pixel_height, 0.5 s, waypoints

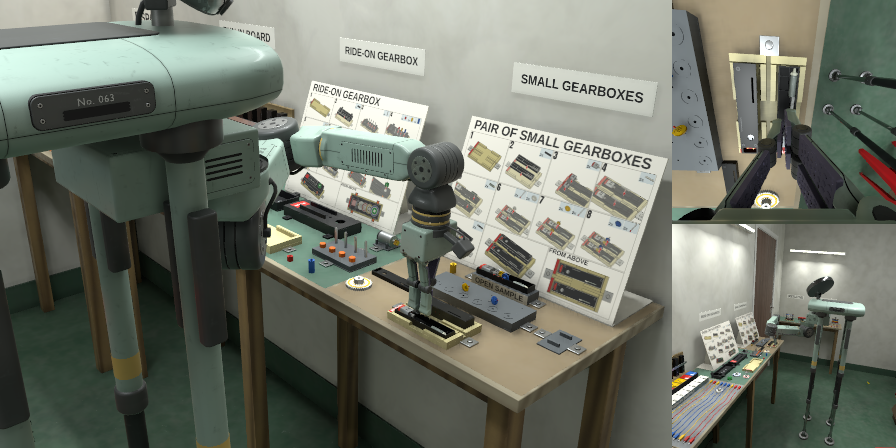R 146 577 1075, -4 100 1, -73 -3 -68, 1. Base. Camera 628, 0 37 93, 100 1 0

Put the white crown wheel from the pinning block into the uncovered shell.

R422307039499500499499 B500500500
